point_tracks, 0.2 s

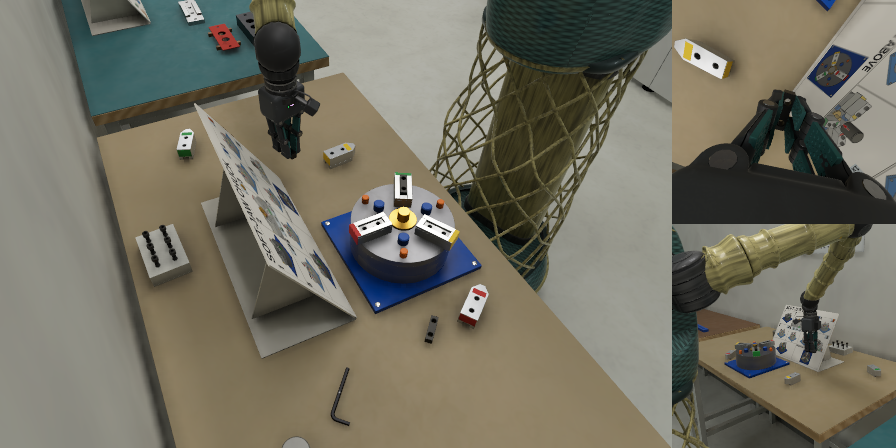R -110 -175 1076, -1 65 76, -72 52 -45, 14. Base. Camera 832, 1 -65 -76
0: (281.1, 97.2, 0.984)
1: (291.0, 139.8, 1.083)
2: (279.2, 146.7, 1.068)
base: (0.000, 0.000, 0.000)

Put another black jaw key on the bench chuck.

0: (300.2, 106.5, 0.940)
1: (305.3, 151.0, 1.037)
2: (300.1, 156.5, 1.026)
base: (0.000, 0.000, 0.001)
